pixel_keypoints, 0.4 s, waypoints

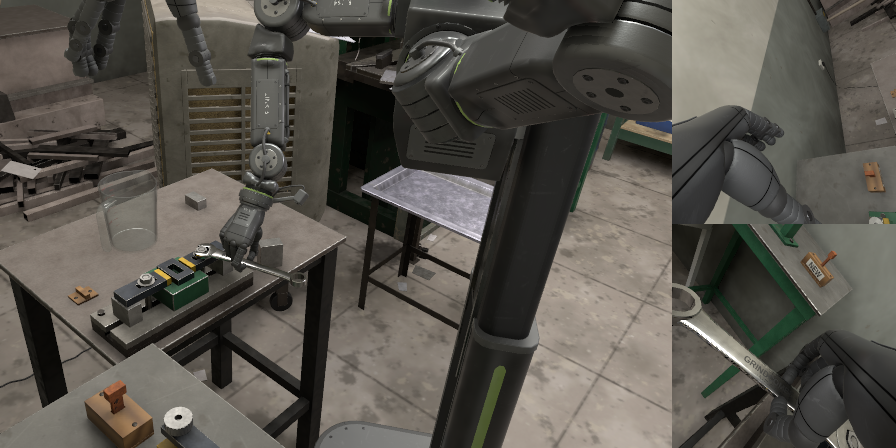R -172 81 1140, -10 85 52, -40 44 -80, 6, tips 14 26 90, 15 51 91, 5 37 53, -8 35 47, -18 35 43. L -159 -135 514, -8 85 52, 98 15 -10, 81, tips 13 10 103, 18 -89 104, 3 -90 105, -11 -90 102, -24 -88 86. Base. Camera 1548, 8 -85 -52

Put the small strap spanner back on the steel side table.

R411478503413555501408563505t503522487i504482488m500500500r500500500l500500500 L302092498 B500500500
